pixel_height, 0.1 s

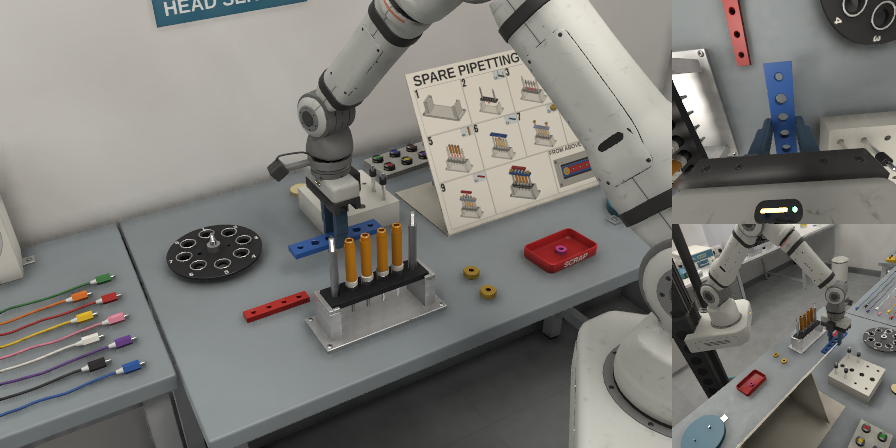R -37 599 937, 0 100 0, -44 0 90, 32. Base. Camera 665, -3 52 85, 100 6 0

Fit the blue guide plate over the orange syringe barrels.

R336211118500500500490 B500500500
